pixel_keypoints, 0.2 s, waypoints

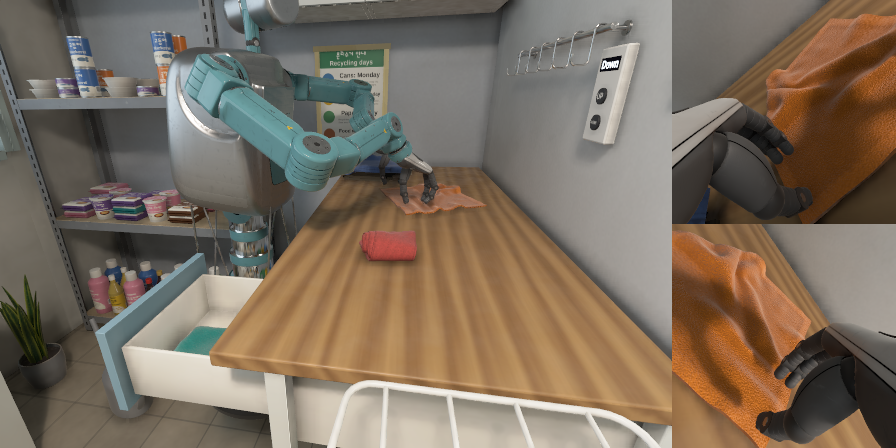R 227 -74 978, 1 94 35, 98 -9 20, 40, tips 15 19 124, 21 74 126, 4 75 126. L 195 -149 1177, 1 93 36, -100 4 -8, 40, tips 15 -19 124, 21 -74 125, 4 -75 125. Base. Camera 1163, -2 -93 -36

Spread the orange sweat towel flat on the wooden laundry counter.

R580407507566470506588468507t500500500i500500500m500500500 L557389504545442504565442504t500500500i500500500m500500500 B499500500
